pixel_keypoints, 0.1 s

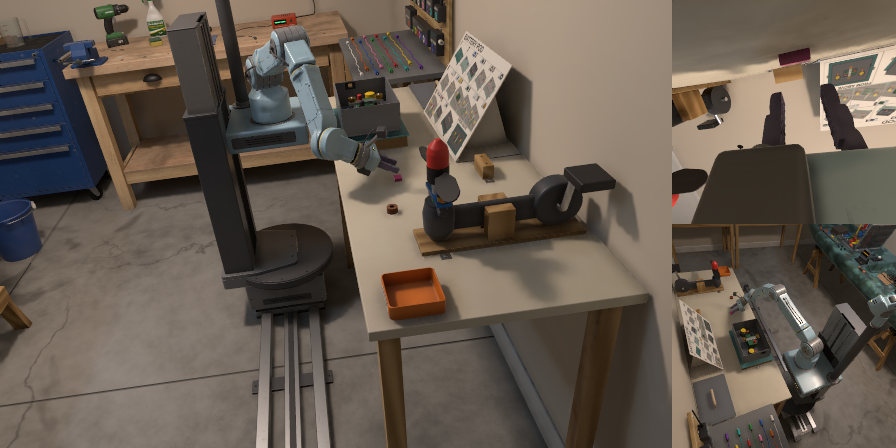R 159 -152 1503, 91 31 26, -7 -52 85, 35. Base. Camera 1539, -11 -85 -52

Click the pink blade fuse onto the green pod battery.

R517395503558424502555412502 B500500500
